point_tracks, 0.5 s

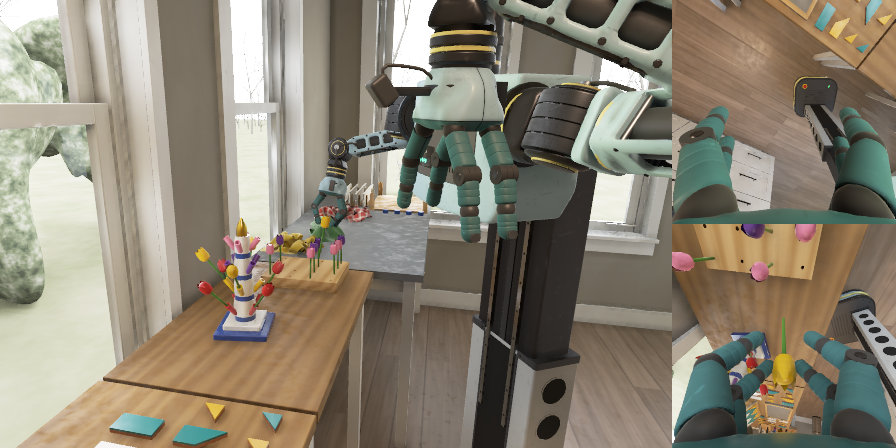R -29 -9 1390, -21 98 2, 97 21 -9, 40, tips 19 -28 131, 19 28 131, -19 19 132, -19 -18 132. L 114 -15 456, -1 97 26, -30 -25 92, 112, tips 19 66 131, 19 -66 131, -19 -66 131, -19 66 131. Base. Camera 604, 1 -97 -26
0: (333.5, 181.6, 1.388)
1: (315.8, 218.1, 1.393)
2: (335.0, 222.1, 1.387)
3: (0.019, -0.028, 0.131)
4: (0.019, 0.028, 0.131)
5: (-0.019, 0.019, 0.132)
6: (-0.019, -0.018, 0.132)
10: (458.5, 82.5, 0.424)
11: (418.1, 195.1, 0.516)
12: (488.6, 224.8, 0.395)
13: (0.019, 0.066, 0.131)
14: (0.019, -0.066, 0.131)
15: (-0.019, -0.066, 0.131)
16: (-0.019, 0.066, 0.131)
base: (0.000, 0.000, 0.000)

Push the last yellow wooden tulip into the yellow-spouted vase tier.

0: (333.1, 187.8, 1.348)
1: (314.0, 224.9, 1.353)
2: (333.8, 229.6, 1.349)
3: (0.018, -0.028, 0.131)
4: (0.019, 0.029, 0.131)
5: (-0.019, 0.004, 0.126)
6: (-0.019, -0.004, 0.127)
10: (458.5, 82.3, 0.424)
11: (418.1, 194.9, 0.516)
12: (488.6, 224.6, 0.395)
